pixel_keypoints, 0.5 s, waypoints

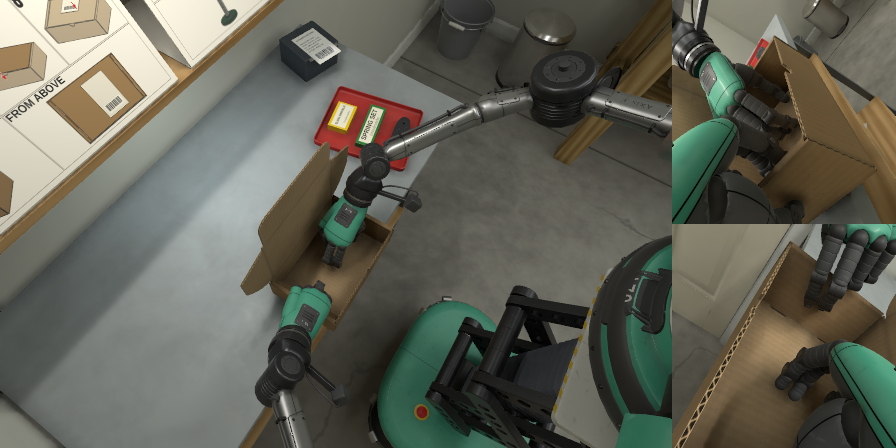R 20 54 860, -1 45 89, -59 72 -37, 52, tips 15 14 124, 24 82 125, 6 80 124, -10 40 64, -22 39 59. L -54 164 772, -21 11 97, -52 83 -20, 15, tips 16 -34 123, 24 -64 125, 6 -64 123, -10 -42 60, -21 -40 54. Base. Camera 814, 5 -43 -90

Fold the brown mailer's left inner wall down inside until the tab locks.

R510503517519518516500558515t500496500i500502500m500504502l501500499 L492606529470626511475614513t501474489i498513496m500505499r500500499l500499499 B500500500
